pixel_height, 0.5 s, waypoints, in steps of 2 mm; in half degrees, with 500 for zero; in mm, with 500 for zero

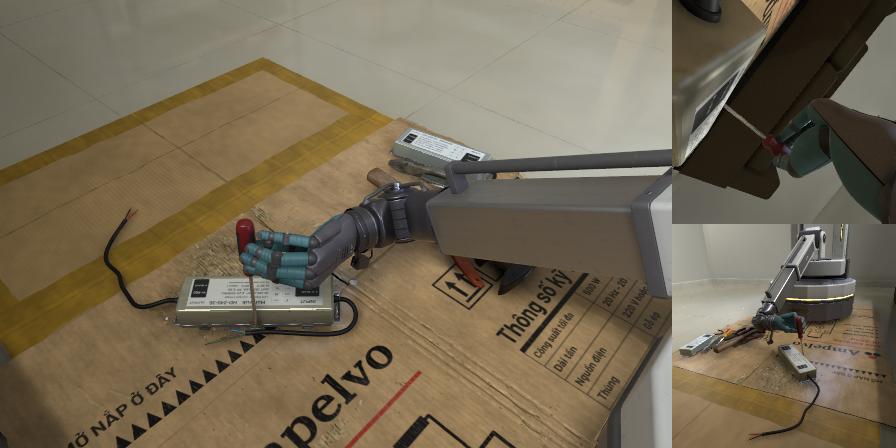R -108 512 482, -100 -8 4, -3 -13 -99, 15, tips 9 31 124, 22 60 122, 3 62 126, -13 61 119, -28 52 107. Camera 655, 0 68 73, 100 0 0

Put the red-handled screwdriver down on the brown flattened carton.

R254261068500500499485t512550470i498471487m502475487r501496499l500500500
